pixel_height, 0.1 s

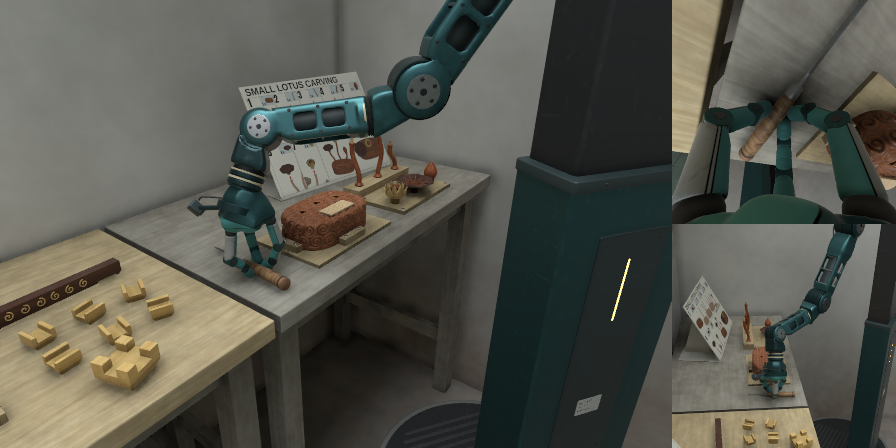R -146 423 750, 10 99 14, 63 -17 76, 17, tips 0 -25 152, 12 7 150, -10 6 152. Base. Camera 443, -1 42 91, 100 1 0

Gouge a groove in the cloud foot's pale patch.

R258262021507501509485t500510496i499498499m506493496 B500500500
